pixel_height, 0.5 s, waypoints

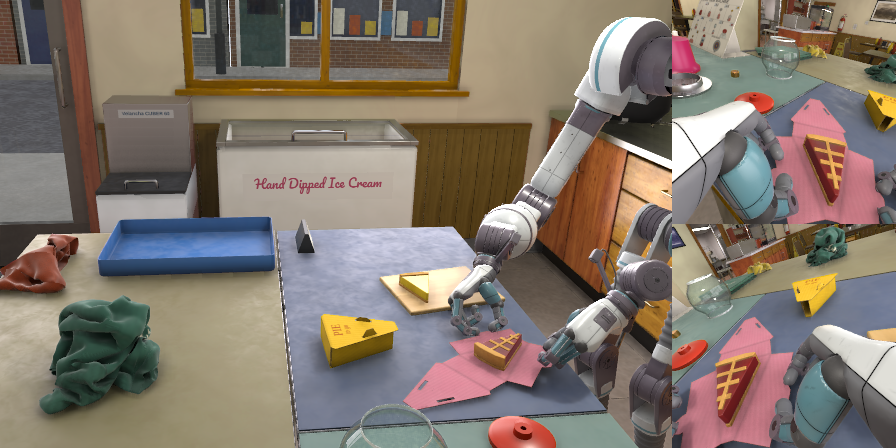R 349 714 1195, 24 68 -70, -96 9 -25, 11, tips 25 35 134, 26 78 136, 9 54 81. L 440 688 1075, -54 79 30, 49 0 87, 12, tips 25 -36 133, 26 -80 135, 9 -55 84. Base. Camera 722, 1 36 93, 100 -3 0

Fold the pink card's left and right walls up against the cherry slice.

R484327025497502507489t501509496i502490496m500501498 L543354035513499521509t500506500i499493500m500500508 B500500500
